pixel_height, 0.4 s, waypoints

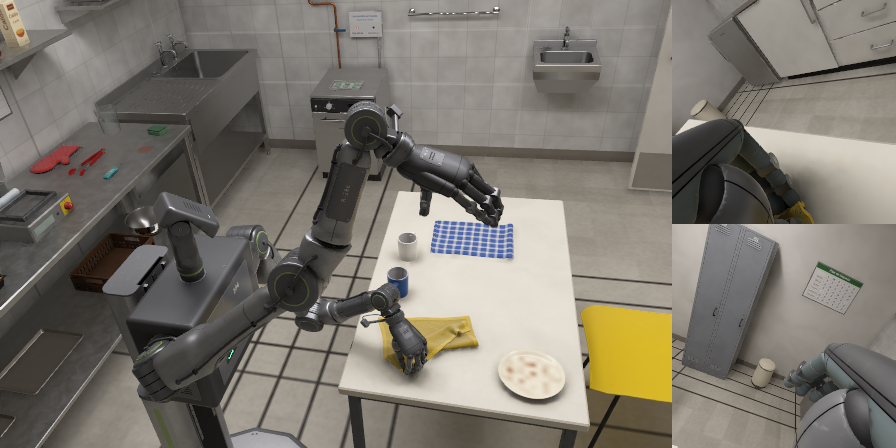R 177 601 885, 25 96 11, 90 -19 -40, 114, tips 18 -13 147, 25 124 148, 5 125 149, -15 125 145, -33 123 122. L 101 1440 1235, 1 100 0, -58 0 81, 11, tips 17 -37 148, 25 -65 150, 5 -67 149, -15 -66 145, -33 -67 130. Camera 1459, -5 57 82, 100 9 0

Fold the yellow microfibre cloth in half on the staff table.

R458208858 L406367016499500500489t501496500i500507500m500508500r500509500l500507500
